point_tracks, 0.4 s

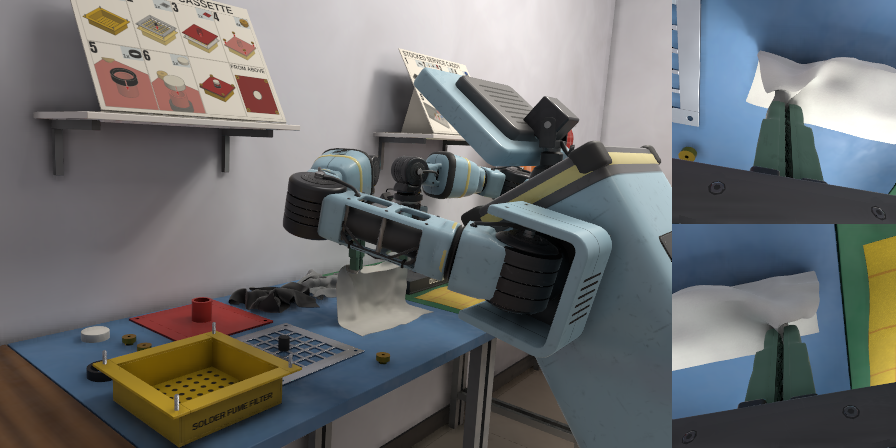R 170 77 1363, -4 99 15, 67 -9 73, 2. L 45 89 1226, -4 99 15, 67 -9 74, 2. Base. Camera 410, 4 -99 -15
0: (406.6, 206.0, 1.344)
1: (401.3, 254.9, 1.355)
2: (406.5, 253.7, 1.371)
10: (357.5, 209.6, 1.208)
11: (358.4, 262.6, 1.234)
12: (352.1, 264.0, 1.218)
base: (0.000, 0.000, 0.000)

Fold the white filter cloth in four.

0: (398.4, 213.3, 1.363)
1: (393.3, 261.4, 1.375)
2: (398.1, 260.2, 1.389)
10: (348.8, 218.3, 1.226)
11: (349.5, 270.3, 1.252)
12: (343.7, 271.7, 1.237)
